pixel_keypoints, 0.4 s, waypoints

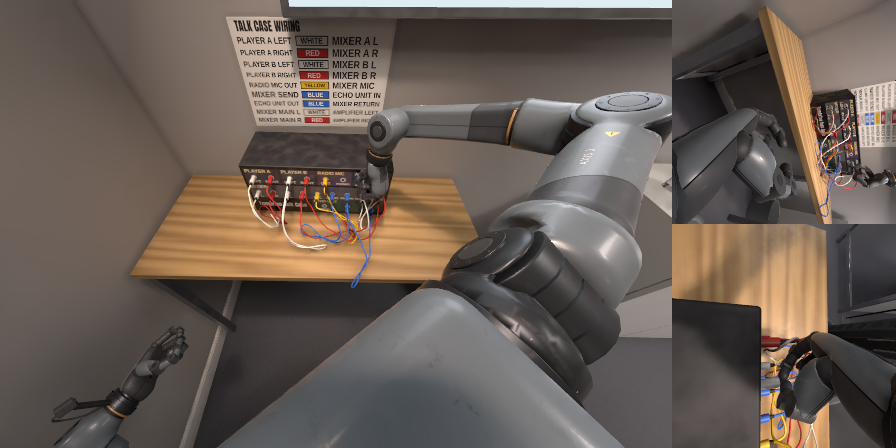R 77 -104 694, -55 19 82, 53 83 16, 0, tips 16 37 108, 24 52 109, 6 45 64, -14 43 56. L -380 290 558, 86 -49 14, 34 34 -88, 12, tips 17 -26 108, 26 -66 109, 6 -44 75, -13 -40 67. Base. Head -35 52. Camera 1444, 0 -62 -79

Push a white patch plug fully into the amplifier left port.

R552429499521443498526456501t502489500i502514499m500501509r500496508 L302711504346680499351661510t500500500i500499500m500500500r500500500 B501500500
